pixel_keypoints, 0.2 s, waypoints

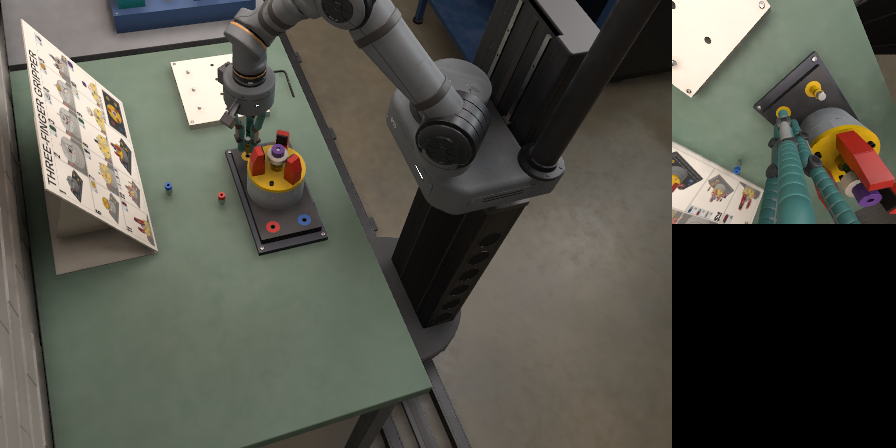R -190 -171 1387, -13 56 82, 92 -23 30, 13. Base. Camera 1138, 12 -56 -82

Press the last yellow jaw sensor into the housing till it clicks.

R413321500405382501417379499
